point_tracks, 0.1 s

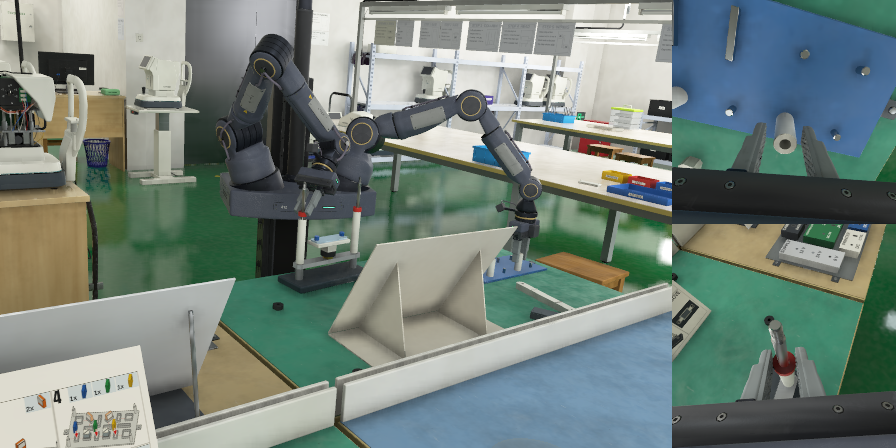R -87 -39 1712, -38 83 -42, -89 -19 42, 23. L 579 105 2015, -7 96 26, 71 -13 69, 37. Base. Camera 1389, 7 -96 -26
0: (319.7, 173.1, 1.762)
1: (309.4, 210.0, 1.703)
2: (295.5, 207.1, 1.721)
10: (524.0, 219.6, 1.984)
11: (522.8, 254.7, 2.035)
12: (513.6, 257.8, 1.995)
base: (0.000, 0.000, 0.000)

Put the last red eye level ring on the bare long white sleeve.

0: (319.4, 175.8, 1.764)
1: (305.4, 212.0, 1.709)
2: (298.9, 210.6, 1.718)
10: (524.1, 220.5, 1.985)
11: (519.8, 256.5, 2.023)
12: (516.6, 257.6, 2.009)
